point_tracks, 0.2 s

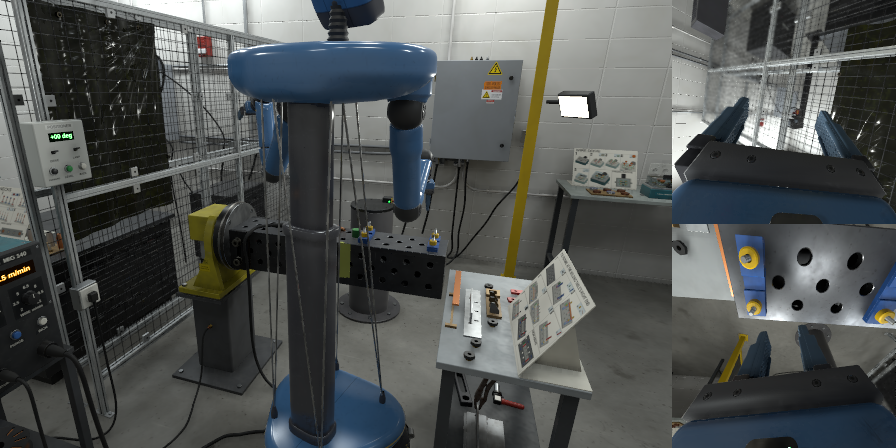R 371 -73 1758, 6 88 46, -100 2 8, 40. L -401 -508 1904, -42 14 89, -89 14 -44, 94. Base. Camera 791, 1 -95 -31
0: (421.5, 180.5, 1.702)
1: (427.3, 206.1, 1.756)
2: (413.3, 206.4, 1.760)
10: (256.1, 104.9, 1.797)
11: (237.8, 115.5, 1.879)
12: (261.5, 115.0, 1.929)
base: (0.000, 0.000, 0.000)

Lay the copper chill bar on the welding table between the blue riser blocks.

0: (434.8, 184.3, 1.689)
1: (440.8, 210.6, 1.735)
2: (426.5, 210.7, 1.744)
10: (256.1, 104.9, 1.797)
11: (237.8, 115.4, 1.879)
12: (261.5, 114.9, 1.929)
base: (0.000, 0.000, -0.001)
